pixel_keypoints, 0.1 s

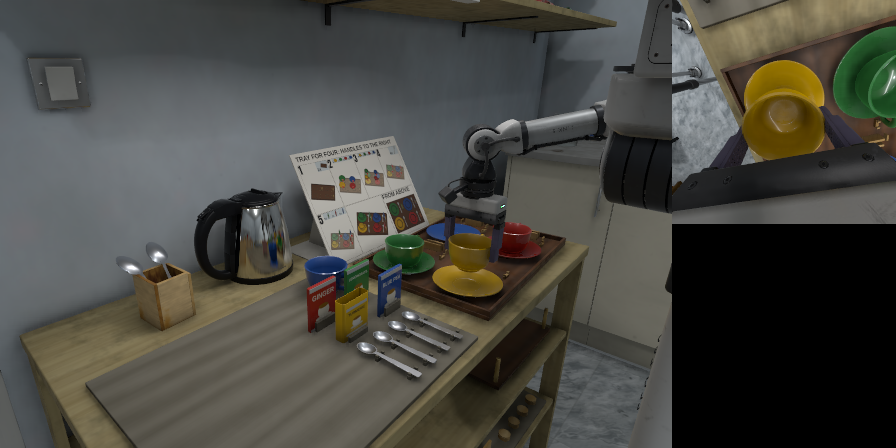R 284 53 909, 1 94 34, -72 -23 65, 90. Base. Camera 461, -1 -94 -34

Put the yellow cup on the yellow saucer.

R637467507654558510611538502 B500500500
